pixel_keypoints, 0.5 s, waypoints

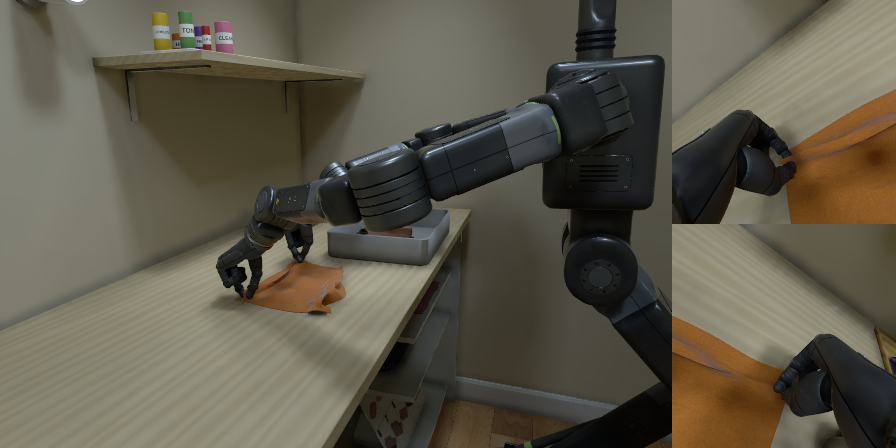R -90 87 1223, 1 99 17, -88 -7 47, 0, tips 8 47 120, 18 44 122, 6 45 63, -10 43 56, -22 42 51. L -187 144 1018, 6 95 30, 93 6 -36, 0, tips 17 -39 123, 18 -54 124, 7 -45 63, -10 -43 56, -22 -42 51. Base. Camera 1191, -2 -97 -24

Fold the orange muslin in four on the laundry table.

R461474499465545499459544499t508510497i502489496m500500501r500500500l501499500 L403524500414606500405604500t500486494i500514494m500500501r500500500l501501501 B500500500
